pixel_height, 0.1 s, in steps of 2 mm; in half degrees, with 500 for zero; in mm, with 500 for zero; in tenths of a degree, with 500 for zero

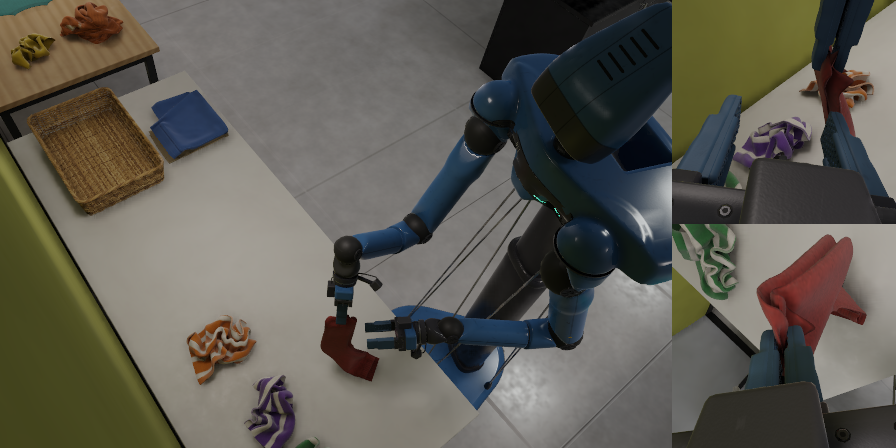R 131 1459 655, -1 87 -48, 6 48 87, 8. L 212 1463 608, -99 12 -5, 1 52 85, 64. Base. Camera 2554, 7 83 55, 100 -8 0

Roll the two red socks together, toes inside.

R338317555496498502501 L369327545500506500500 B500500500
